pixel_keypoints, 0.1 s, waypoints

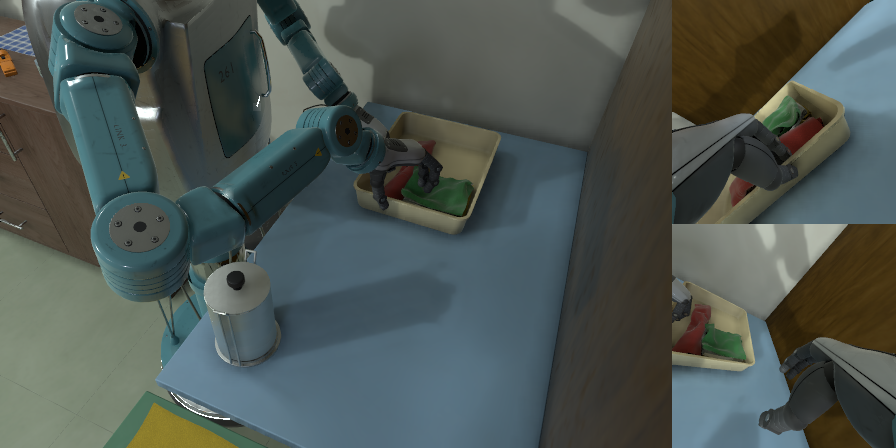R 113 -53 857, 19 64 75, 88 -44 16, 62, tips 14 8 125, 21 85 126, 4 85 126. L 85 -139 1195, 13 75 65, -90 -18 39, 0, tips 14 -38 124, 19 -50 125, 4 -51 125. Base. Camera 1582, 0 -72 -70

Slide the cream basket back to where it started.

R559371500544469500589435501t500500500i500500500m500500500 L540341500539408501550410499t503483494i500512495m501505497 B500500500
